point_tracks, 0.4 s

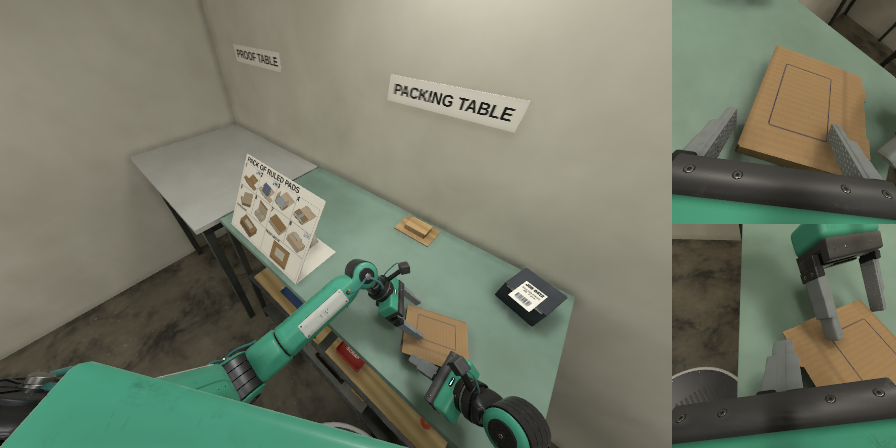R 189 326 565, -47 0 88, 66 -65 36, 0. L 224 258 662, 76 62 19, -23 53 -81, 100. Base. Camera 1592, 0 -72 -69
0: (462.5, 392.0, 0.460)
1: (412.4, 364.2, 0.562)
2: (417.0, 356.9, 0.569)
10: (384.2, 291.4, 0.640)
11: (416.6, 335.5, 0.614)
12: (414.7, 298.7, 0.711)
base: (0.000, 0.000, 0.000)

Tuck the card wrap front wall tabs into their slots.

0: (455.4, 378.3, 0.491)
1: (408.6, 361.0, 0.589)
2: (411.8, 353.1, 0.598)
10: (384.6, 294.4, 0.634)
11: (416.8, 339.2, 0.609)
12: (415.3, 301.2, 0.705)
